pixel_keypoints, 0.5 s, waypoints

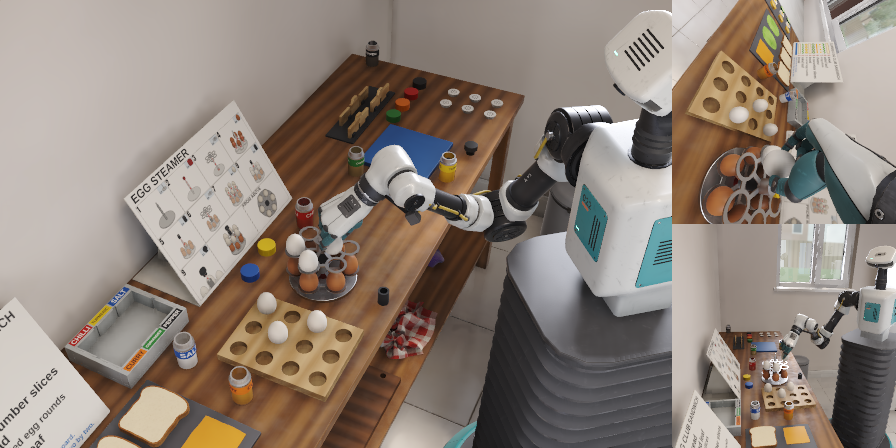R -6 37 1597, -25 47 85, -77 44 -47, 22, tips 15 21 124, 15 71 125, 7 45 62, -10 42 56, -22 42 51. Base. Camera 1268, -1 -74 -67

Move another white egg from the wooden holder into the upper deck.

R514493512504529509495537513t501515497i502485496m500500500r500500500l500500500 B500500500
